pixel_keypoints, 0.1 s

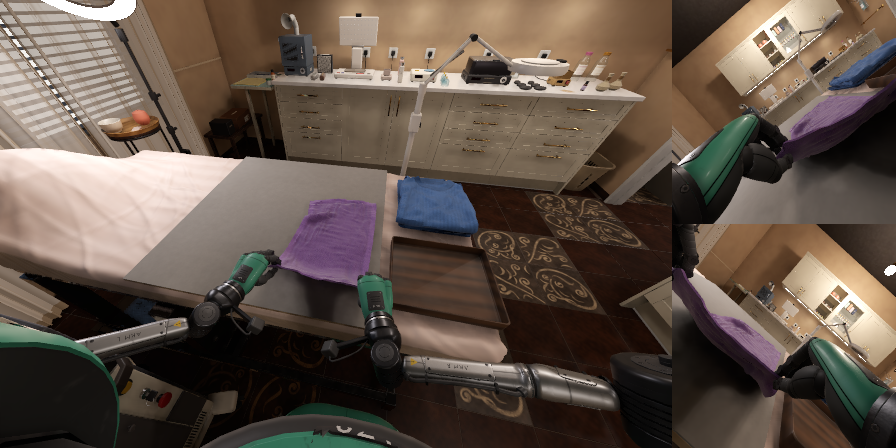R 74 165 594, 4 13 99, -7 -99 13, 0, tips 17 40 126, 23 53 127, 4 48 125, -12 47 122, -27 49 109. L -173 124 634, 24 16 96, -28 96 -9, 0, tips 17 -42 122, 21 -58 124, 3 -57 125, -12 -54 122, -27 -56 109. Base. Head 10 42. Camera 1401, -1 -72 -70

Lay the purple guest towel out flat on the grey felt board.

R530619502526613500524597502t499519493i497488496m501497499r500500500l500500500 L412580500436580500437574500t500494498i500506498m500503499r500500500l500500500 B500500500
